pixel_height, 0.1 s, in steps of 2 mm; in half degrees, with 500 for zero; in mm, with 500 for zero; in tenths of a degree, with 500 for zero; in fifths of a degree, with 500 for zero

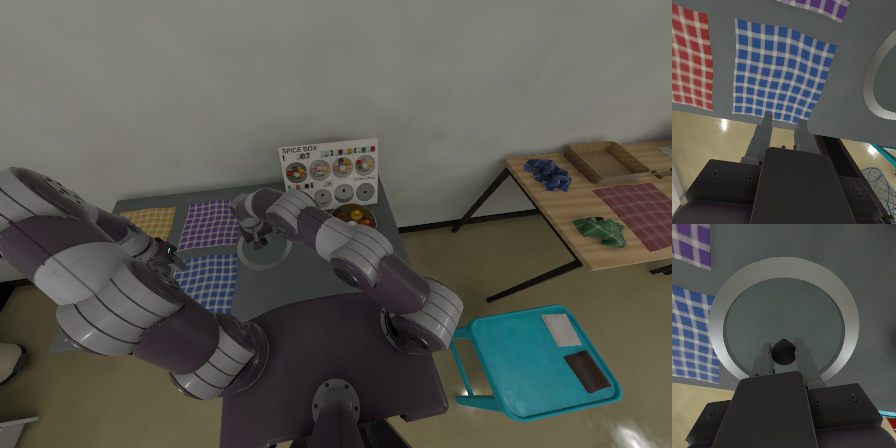R -273 759 393, -1 100 0, 85 1 52, 31. L -504 668 254, 1 100 -1, 99 0 17, 33. Base. Head -10 58. Camera 1677, 0 85 53, 100 0 0

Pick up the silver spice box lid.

R267237469500500500490 L173267504500500500500
